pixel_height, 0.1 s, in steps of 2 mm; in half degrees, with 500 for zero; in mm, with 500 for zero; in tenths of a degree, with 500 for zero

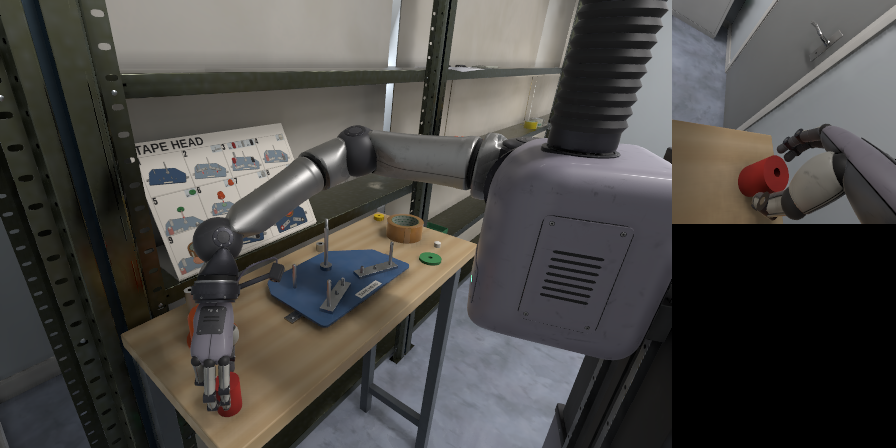R -147 421 377, 0 100 0, 7 0 -100, 50, tips 13 9 105, 20 72 105, 5 71 105, -9 34 55. Base. Camera 1370, 1 41 91, 100 -2 0

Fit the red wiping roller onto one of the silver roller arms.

R225385472500500500494t500503500i500497500m500499500r500499500 B500500500
